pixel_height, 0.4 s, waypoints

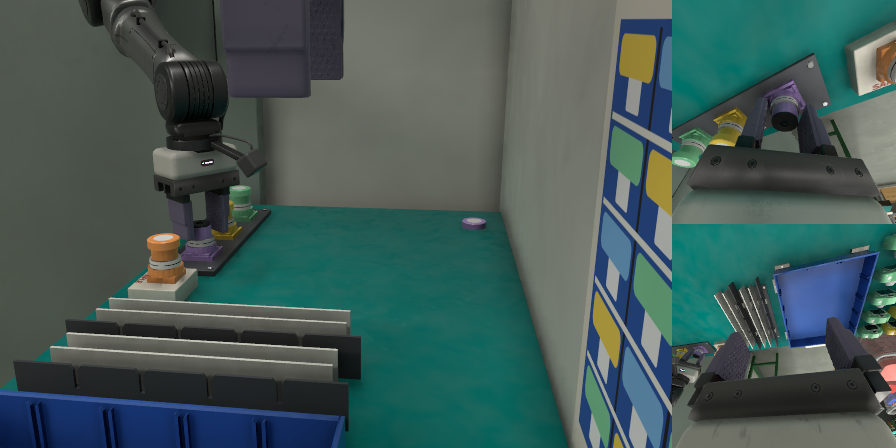R -24 22 375, 0 100 0, -16 0 -99, 94. L -180 252 844, 0 100 0, -74 0 -67, 40. Base. Camera 302, 0 29 96, 100 1 0

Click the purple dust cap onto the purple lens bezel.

R292064280 L198214064500499500500 B500500500
